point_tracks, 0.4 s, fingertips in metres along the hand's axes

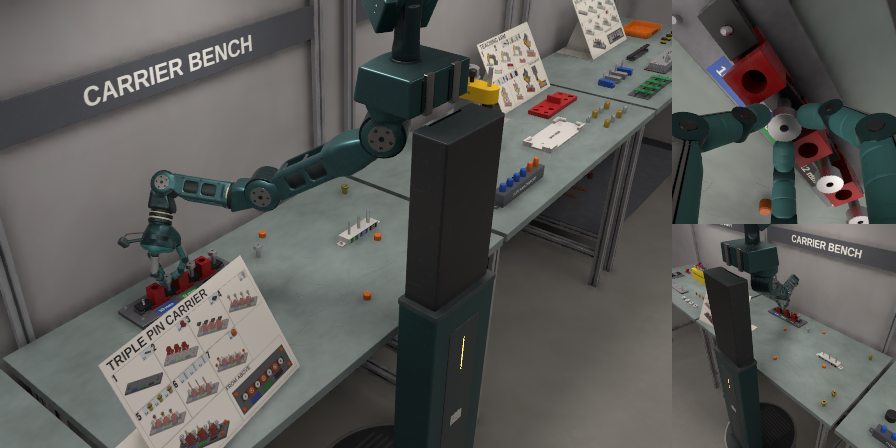R -443 135 1906, 1 86 52, 23 -50 83, 25, tips 0 -21 151, 18 10 151, -18 10 151. Base. Camera 1174, -1 -85 -52
0: (159.3, 235.7, 1.843)
1: (161.6, 279.5, 1.887)
2: (168.8, 269.8, 1.924)
3 thumb: (0.000, -0.021, 0.151)
4 index: (0.018, 0.010, 0.151)
5 middle: (-0.018, 0.010, 0.151)
base: (0.000, 0.000, 0.000)

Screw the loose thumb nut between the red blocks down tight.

0: (159.3, 236.7, 1.845)
1: (164.0, 278.5, 1.896)
2: (166.4, 272.7, 1.918)
3 thumb: (0.000, -0.009, 0.146)
4 index: (0.003, 0.002, 0.143)
5 middle: (-0.002, 0.001, 0.143)
